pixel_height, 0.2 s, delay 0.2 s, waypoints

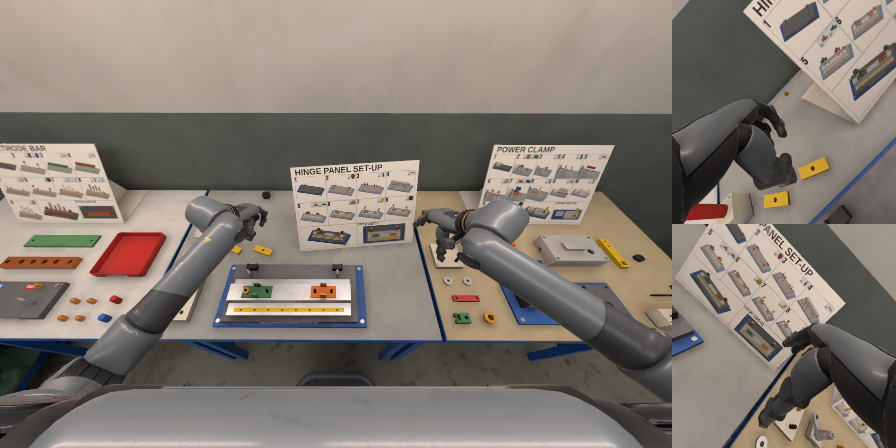R 264 524 355, 1 100 0, -26 0 97, 96, tips 17 -13 122, 29 106 123, 6 107 125, -18 107 121. L -258 589 434, -1 100 0, -22 0 -97, 13, tips 17 -25 107, 26 -67 109, 6 -43 74, -13 -40 67. Base. Head 0 52. Camera 714, 0 79 61, 100 0 0

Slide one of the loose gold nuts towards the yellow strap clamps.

R429238190500500500500t500500500i500500500m500500500r500500500 L259227111501505500501t499500500i499500500m500500500r500500500 B500500500
